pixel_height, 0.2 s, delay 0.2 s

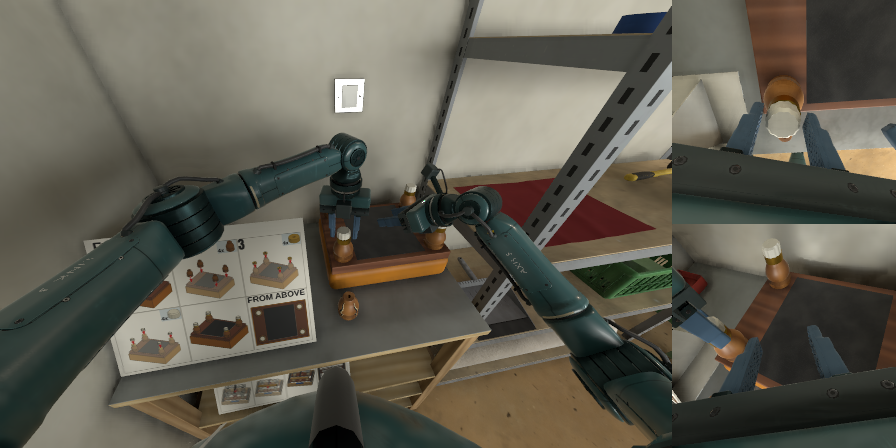R 139 351 462, -57 57 59, 72 0 69, 52. L 20 376 431, -1 100 0, 99 1 -13, 45. Base. Head 0 39. Camera 563, 0 63 78, 100 0 0

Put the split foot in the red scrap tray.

R389216212 L343231187500396500500 B500500500 E501500
